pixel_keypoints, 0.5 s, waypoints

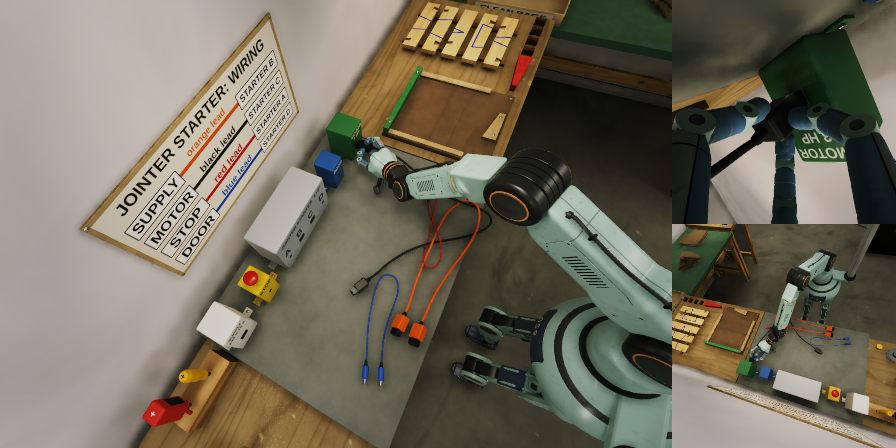R 101 -247 1037, -40 -57 72, -69 -32 -64, 20, tips 0 -21 146, 9 8 143, -18 11 146. Base. Camera 908, -11 -41 -91

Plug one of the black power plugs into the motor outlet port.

R545409513529391510524385519t500515493i491492493m518488490 B500500500
